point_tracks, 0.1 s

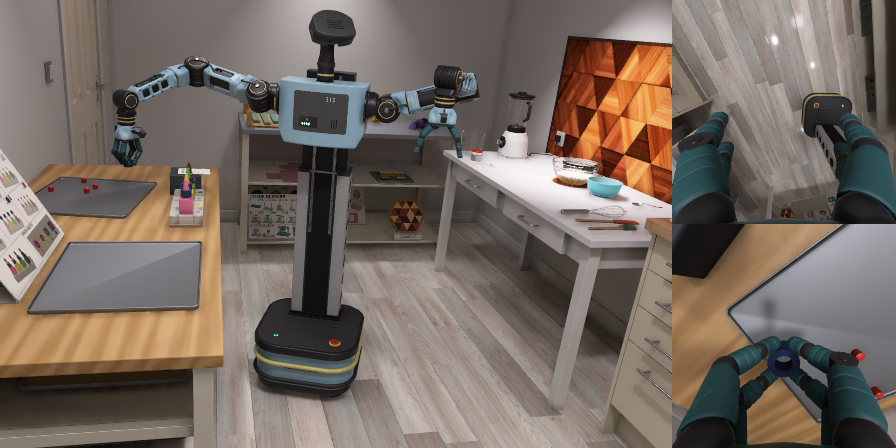R -754 -228 2096, -8 94 33, -50 25 -83, 6, tips 19 -11 130, 19 11 130, -19 12 130, -19 -13 130. L 315 -226 1781, -7 94 34, -99 -11 11, 112, tips 19 66 131, 19 -66 131, -19 -66 131, -19 66 131. Base. Camera 1482, 7 -94 -33
0: (125.8, 127.3, 2.056)
1: (129.9, 159.6, 2.107)
2: (124.1, 160.8, 2.085)
3: (0.019, -0.011, 0.130)
4: (0.019, 0.011, 0.130)
5: (-0.019, 0.012, 0.130)
6: (-0.019, -0.013, 0.130)
10: (442.3, 110.5, 1.741)
11: (415.7, 147.5, 1.788)
12: (458.7, 151.8, 1.773)
13: (0.019, 0.066, 0.131)
14: (0.019, -0.066, 0.131)
15: (-0.019, -0.066, 0.131)
16: (-0.019, 0.066, 0.131)
base: (0.000, 0.000, 0.000)

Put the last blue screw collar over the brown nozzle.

0: (140.2, 123.6, 2.015)
1: (142.4, 156.6, 2.064)
2: (140.6, 157.9, 2.045)
3: (0.019, -0.004, 0.128)
4: (0.019, -0.002, 0.125)
5: (-0.019, 0.001, 0.125)
6: (-0.019, -0.001, 0.125)
10: (442.3, 110.4, 1.740)
11: (415.7, 147.4, 1.788)
12: (458.7, 151.8, 1.773)
